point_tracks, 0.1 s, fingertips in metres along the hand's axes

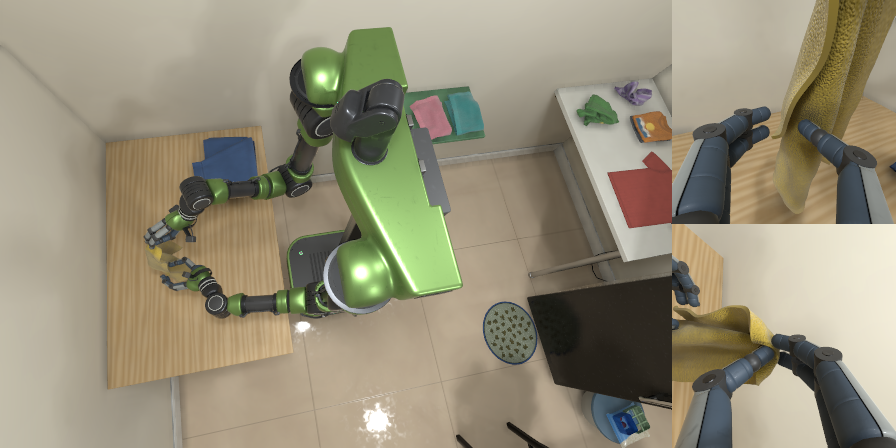R -561 57 1068, -80 60 3, -14 -13 -98, 0, tips 0 -19 142, 12 -4 144, -12 -3 145. L -580 166 1233, -96 -17 22, 24 -91 34, 30, tips 0 24 145, 12 -23 147, -12 -23 146. Base. Camera 1524, 9 -29 -95
0: (180.8, 218.0, 1.064)
1: (151.7, 241.9, 1.078)
2: (147.4, 241.4, 1.059)
3 thumb: (0.000, -0.019, 0.142)
4 index: (0.012, -0.004, 0.144)
5 middle: (-0.012, -0.003, 0.145)
10: (198.9, 277.6, 1.207)
11: (171.5, 263.8, 1.242)
12: (165.8, 277.5, 1.224)
13 thumb: (0.000, 0.024, 0.145)
14 index: (0.012, -0.023, 0.147)
15 middle: (-0.012, -0.023, 0.146)
base: (0.000, 0.000, 0.000)

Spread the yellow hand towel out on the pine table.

0: (180.9, 218.0, 1.064)
1: (151.7, 241.9, 1.078)
2: (147.4, 241.4, 1.058)
3 thumb: (0.000, 0.006, 0.130)
4 index: (0.012, -0.023, 0.132)
5 middle: (-0.012, -0.022, 0.132)
